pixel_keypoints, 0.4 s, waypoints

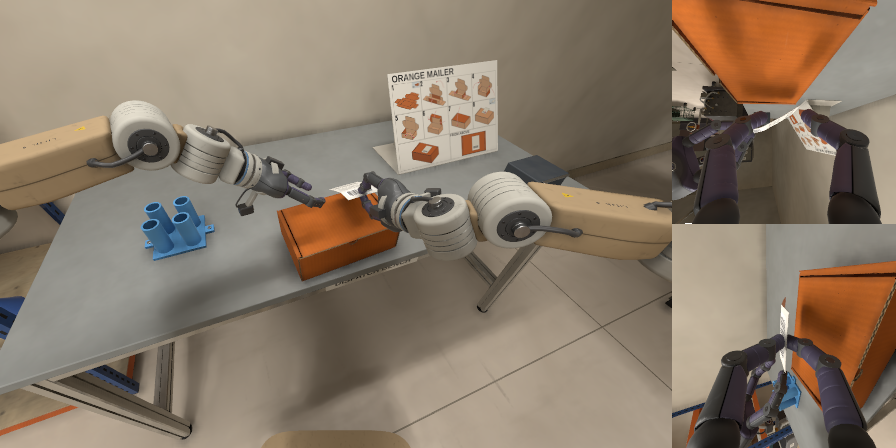R 57 -64 559, -36 -29 89, 17 91 37, 0, tips 0 -5 145, 0 5 146. L -50 -66 577, 64 16 75, -55 -59 59, 39, tips 0 28 146, 0 -27 147. Base. Head 0 45. Camera 1299, 0 -71 -71

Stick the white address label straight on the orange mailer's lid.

R543494532515465526516477526t500526483i500462471 L445431530479442528495466523t500499500i500501500 B500500500
